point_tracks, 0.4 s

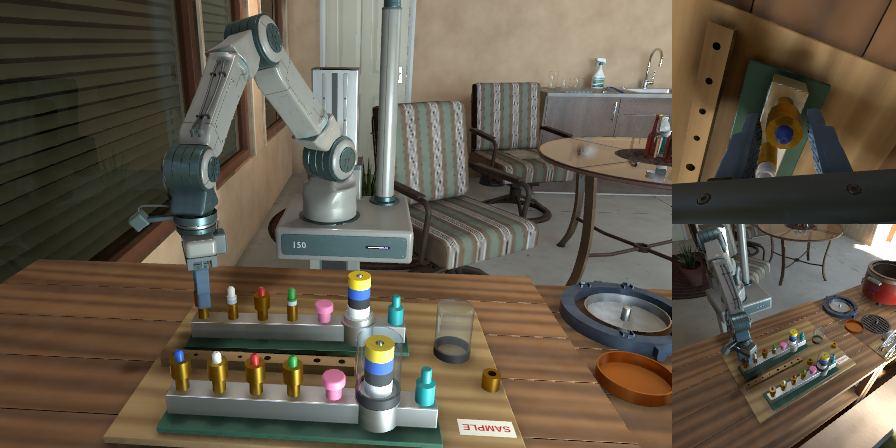R -230 122 857, -1 94 34, -36 -32 88, 36. Base. Camera 1308, 0 -94 -34
0: (195.6, 228.7, 0.816)
1: (203.4, 301.3, 0.833)
2: (199.5, 286.9, 0.882)
base: (0.000, 0.000, 0.000)

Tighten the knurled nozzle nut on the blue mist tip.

0: (195.6, 228.8, 0.817)
1: (215.8, 296.7, 0.849)
2: (187.8, 291.5, 0.866)
